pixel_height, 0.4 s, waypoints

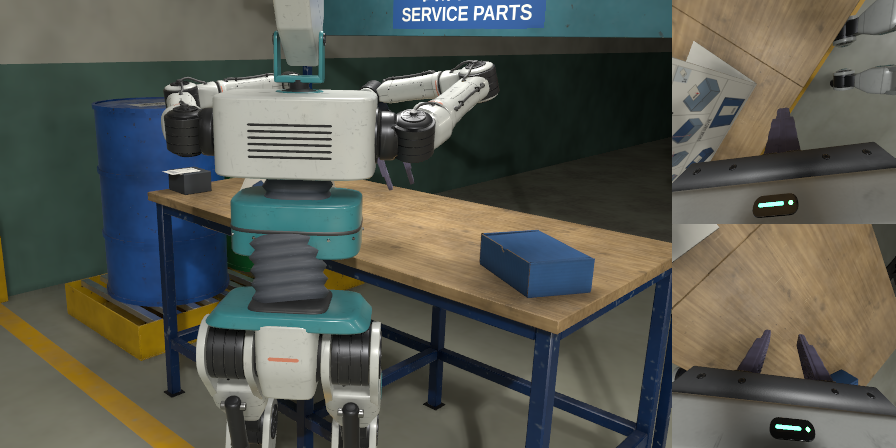R 182 384 1861, 34 93 13, 94 -32 -14, 50. L -122 379 1901, 0 100 0, -11 0 -99, 0. Base. Camera 542, 0 26 96, 100 -1 0

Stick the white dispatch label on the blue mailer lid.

R399181158500500500500 L291175163500500500500 B500500644
